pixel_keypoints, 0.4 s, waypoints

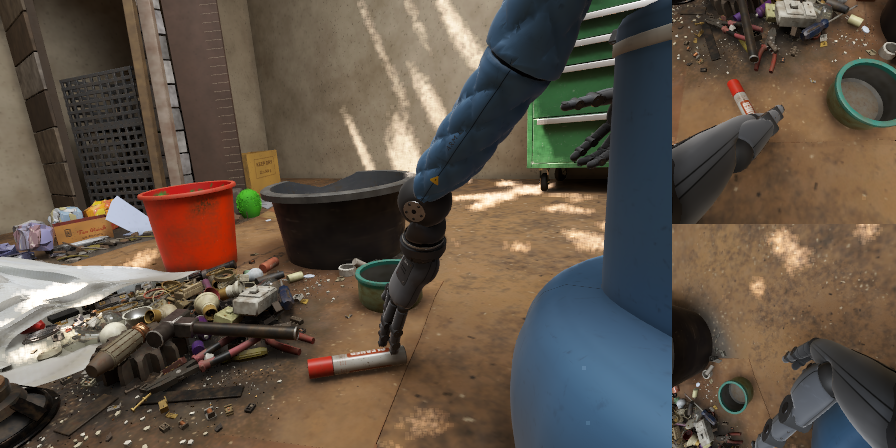R 458 -175 741, -87 47 16, 49 74 46, 96, tips 17 -13 122, 29 106 123, 6 107 125, -18 107 121. L 166 137 656, 65 56 51, 73 -65 -21, 27, tips 58 -103 74, 33 -140 101, 6 -154 101, -21 -140 101. Camera 398, -10 -97 -24

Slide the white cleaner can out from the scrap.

R796316503728325503742400502t500500500i500500500m500500500r500500500 L560568498610607499591631498t500500500i501497496m500500500r500496496
